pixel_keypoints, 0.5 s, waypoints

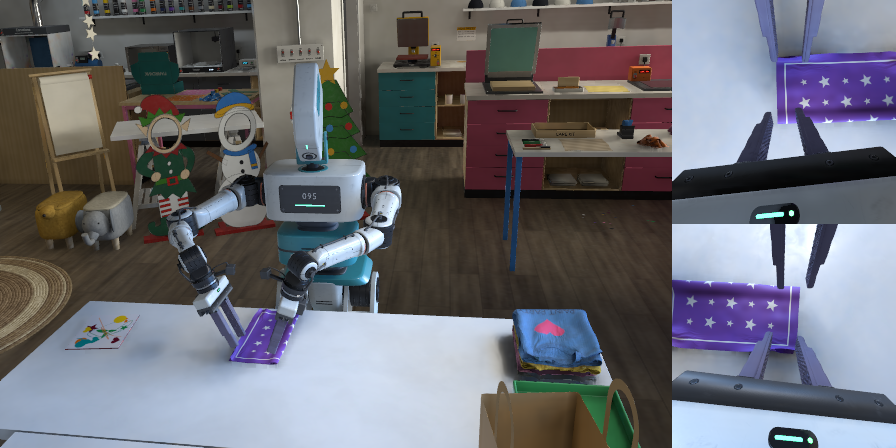R -277 316 1738, 41 86 30, -25 42 -88, 40. L -171 327 1708, -33 85 40, 7 -41 91, 40. Base. Camera 1725, -4 -93 -35

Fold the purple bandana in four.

R379623492403667494395686492 L449629498440670500434689501 B500500500
